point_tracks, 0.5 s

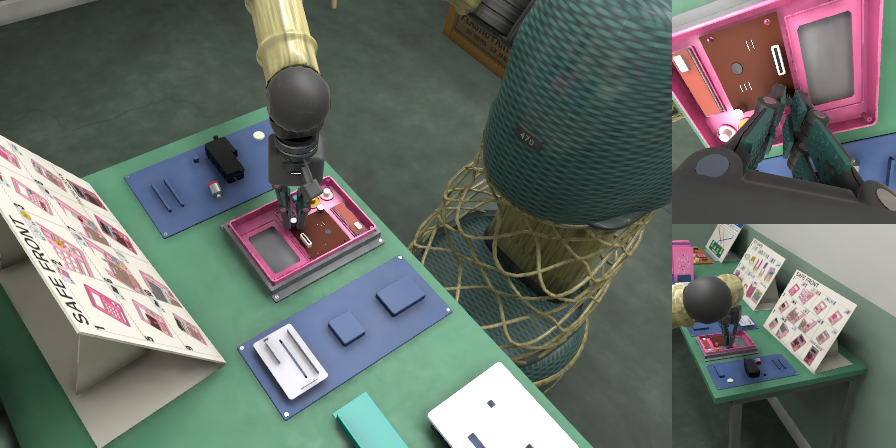R -69 -22 985, -8 62 78, -99 0 -10, 9. Camera 799, 8 -62 -78
0: (294.8, 157.3, 0.892)
1: (301.7, 209.4, 0.987)
2: (283.6, 209.4, 0.984)

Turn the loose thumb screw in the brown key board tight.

0: (301.0, 162.0, 0.892)
1: (303.0, 219.2, 0.979)
2: (294.1, 208.1, 0.992)
